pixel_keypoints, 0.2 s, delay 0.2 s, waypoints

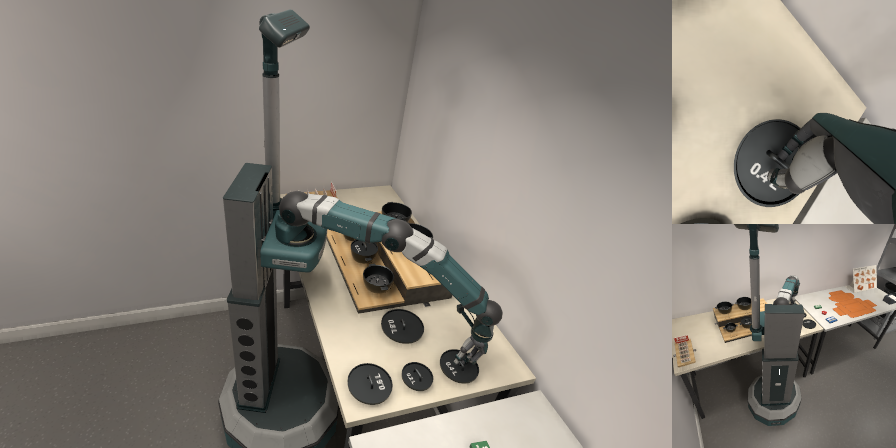R 409 455 1360, -60 75 27, 73 37 57, 7, tips 15 31 124, 15 62 125, 6 43 74. Base. Camera 1151, 7 -82 -57

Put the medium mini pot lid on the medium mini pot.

R647666500621703502623704498t500508500i500499500m500500501 B501500500
